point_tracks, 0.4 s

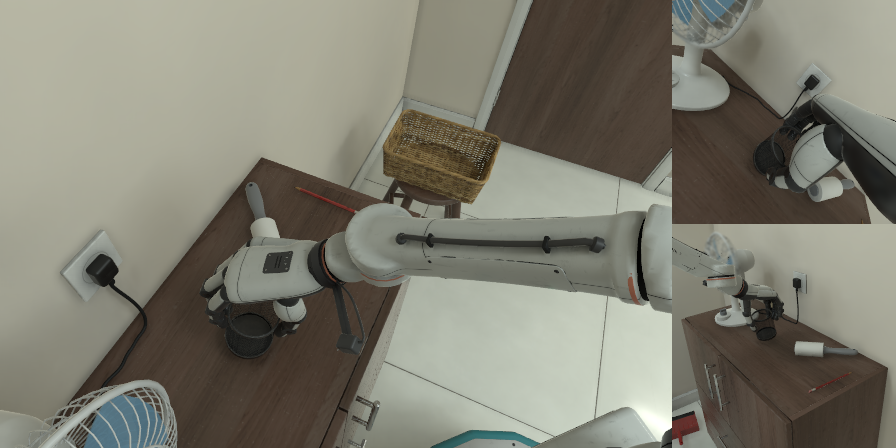R -134 157 748, -24 58 78, -96 -26 -11, 71, tips 21 20 176, 30 112 178, 6 112 178, -18 106 173, -39 108 155. Camera 797, 3 -60 -80
0: (259.9, 285.6, 0.654)
1: (279.1, 327.6, 0.753)
2: (223.3, 314.3, 0.743)
3: (0.021, 0.020, 0.176)
4: (0.030, 0.112, 0.178)
5: (0.006, 0.112, 0.178)
6: (-0.018, 0.106, 0.173)
7: (-0.039, 0.108, 0.155)

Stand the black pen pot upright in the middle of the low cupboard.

0: (223.4, 301.6, 0.656)
1: (256.6, 334.3, 0.756)
2: (208.4, 342.0, 0.743)
3: (0.022, 0.036, 0.175)
4: (0.029, 0.102, 0.177)
5: (0.006, 0.106, 0.177)
